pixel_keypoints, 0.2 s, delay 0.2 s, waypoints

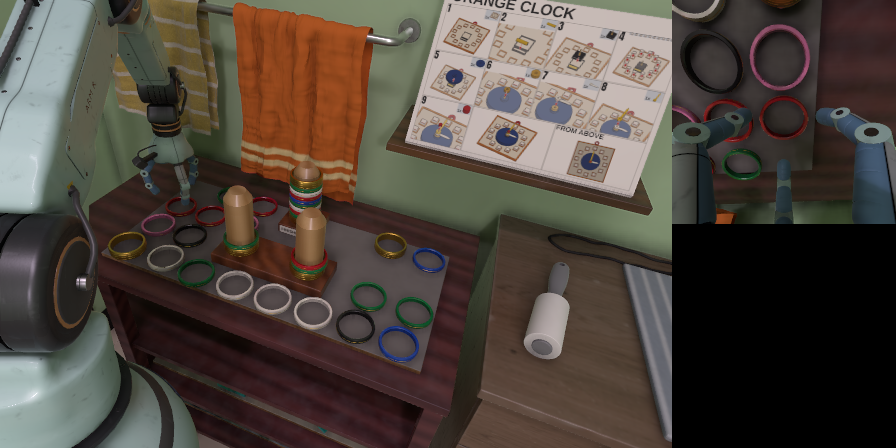R -377 -82 1000, -9 79 61, -58 -54 61, 81, tips 0 -48 146, 42 25 146, -42 24 146. Base. Camera 1411, 8 -78 -62

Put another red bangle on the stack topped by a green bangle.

R336387511351471509336437513t500499500i500500500m500500500 B501500500
